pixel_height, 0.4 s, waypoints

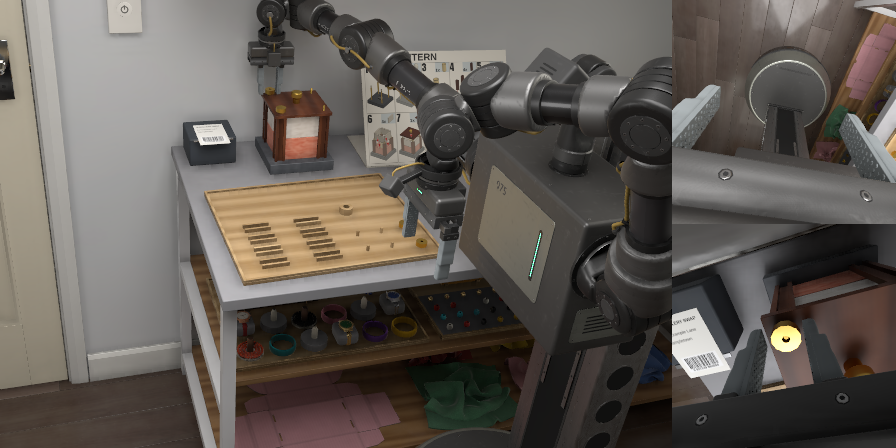R -109 805 1967, 0 100 0, 96 0 27, 34. L 191 674 1049, 0 100 0, -33 0 94, 110. Base. Camera 982, 4 52 85, 100 -8 0

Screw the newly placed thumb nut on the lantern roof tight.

R269088177500439500479 L424249307 B500500500
